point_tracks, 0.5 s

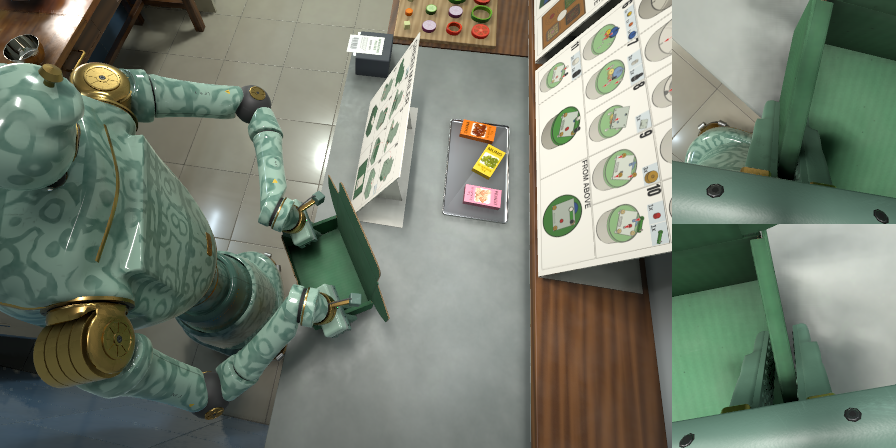R 34 225 918, 49 28 82, 35 80 -48, 16. L -58 21 1010, 36 23 90, 35 87 -36, 9. Base. Camera 975, -4 -37 -93
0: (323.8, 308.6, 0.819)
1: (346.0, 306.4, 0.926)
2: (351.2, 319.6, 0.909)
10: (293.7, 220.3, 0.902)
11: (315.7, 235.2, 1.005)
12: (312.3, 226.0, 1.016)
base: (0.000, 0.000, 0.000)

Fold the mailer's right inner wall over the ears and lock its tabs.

0: (325.4, 308.6, 0.838)
1: (347.0, 309.1, 0.944)
2: (351.9, 321.7, 0.926)
10: (294.2, 221.0, 0.906)
11: (315.2, 234.8, 1.010)
12: (312.9, 228.3, 1.018)
